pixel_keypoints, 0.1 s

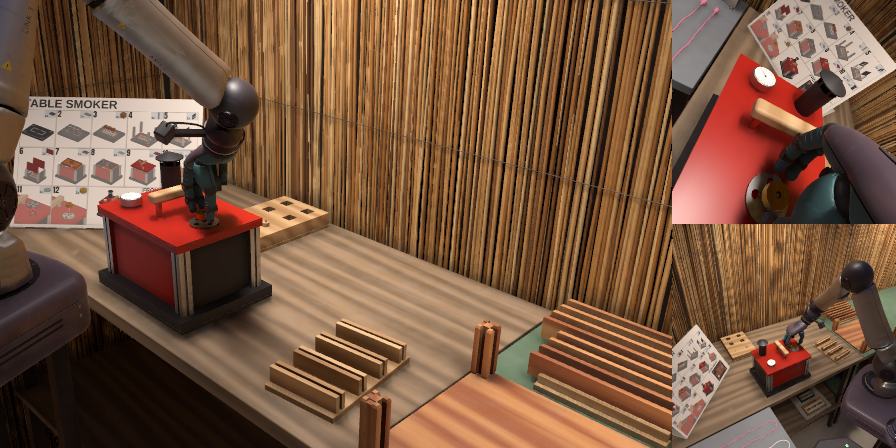R -228 -25 1250, -1 92 39, -53 -33 78, 39, tips 15 20 124, 24 74 125, 6 74 125, -10 40 66, -21 39 59. Base. Camera 654, 2 -92 -39

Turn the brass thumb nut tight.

R364378499383482509352474489t500500500i500501500m500500500r500500499l500500500 B500500500
